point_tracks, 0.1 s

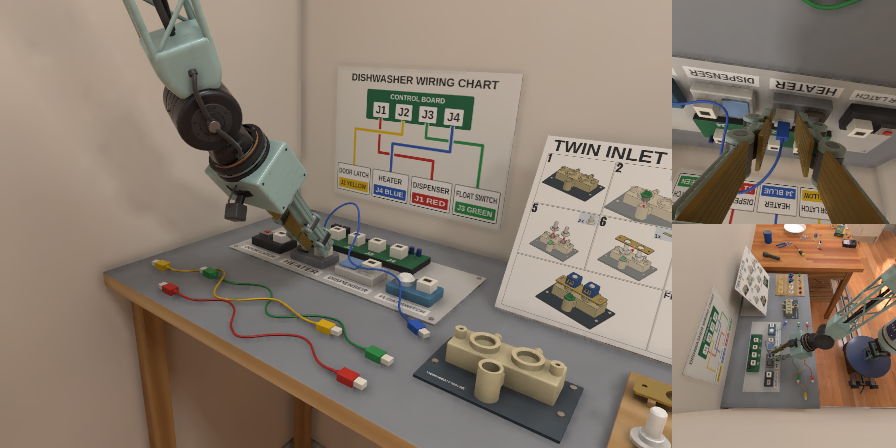R -41 29 875, 39 53 75, -79 -22 57, 31. Base. Camera 379, 3 -94 -33
0: (281.4, 201.9, 0.785)
1: (323.3, 242.2, 0.860)
2: (302.3, 235.4, 0.889)
base: (0.000, 0.000, 0.000)

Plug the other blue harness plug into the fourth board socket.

0: (277.7, 186.3, 0.756)
1: (318.0, 231.1, 0.833)
2: (295.3, 225.0, 0.860)
